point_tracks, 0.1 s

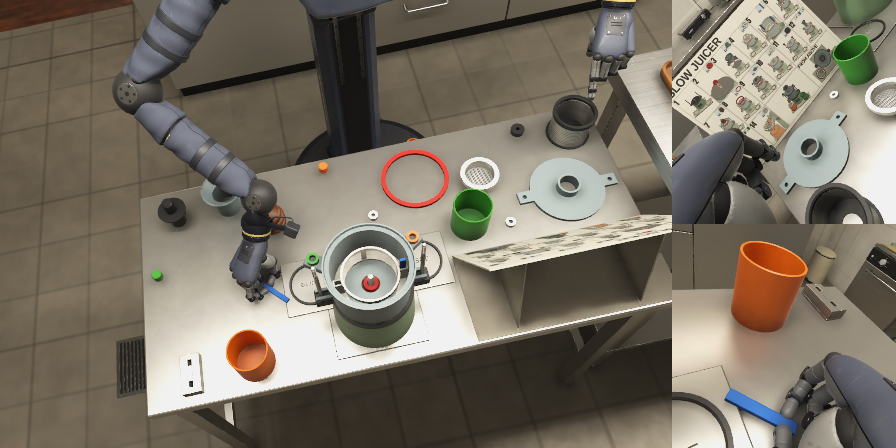R -146 144 1287, 31 60 74, -61 72 -32, 0, tips 18 35 106, 19 56 108, 7 44 64, -10 41 57, -22 41 52. L 527 -311 1223, 10 47 88, 17 -88 45, 72, tips 15 12 123, 16 -105 124, 6 -44 79, -10 -40 66, -22 -39 59. Base. Camera 1178, -9 -47 -88
0: (244.1, 258.7, 1.198)
1: (270.6, 285.7, 1.290)
2: (264.6, 292.7, 1.283)
3: (0.018, 0.035, 0.106)
4: (0.019, 0.056, 0.108)
5: (0.007, 0.044, 0.064)
6: (-0.010, 0.041, 0.057)
7: (-0.022, 0.041, 0.052)
10: (608.4, 28.2, 1.118)
11: (589.9, 55.5, 1.244)
12: (591.2, 89.5, 1.203)
13: (0.015, 0.012, 0.123)
14: (0.016, -0.105, 0.124)
15: (0.006, -0.044, 0.079)
16: (-0.010, -0.040, 0.066)
17: (-0.022, -0.039, 0.059)
base: (0.000, 0.000, 0.000)

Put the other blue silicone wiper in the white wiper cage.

0: (244.1, 258.9, 1.199)
1: (270.6, 285.8, 1.291)
2: (264.7, 292.8, 1.285)
3: (0.018, 0.040, 0.104)
4: (0.020, 0.051, 0.105)
5: (0.007, 0.045, 0.062)
6: (-0.010, 0.042, 0.056)
7: (-0.021, 0.042, 0.051)
10: (608.4, 28.3, 1.118)
11: (589.8, 55.7, 1.244)
12: (591.1, 89.5, 1.203)
13: (0.016, 0.012, 0.123)
14: (0.015, -0.105, 0.124)
15: (0.006, -0.043, 0.074)
17: (-0.021, -0.039, 0.060)
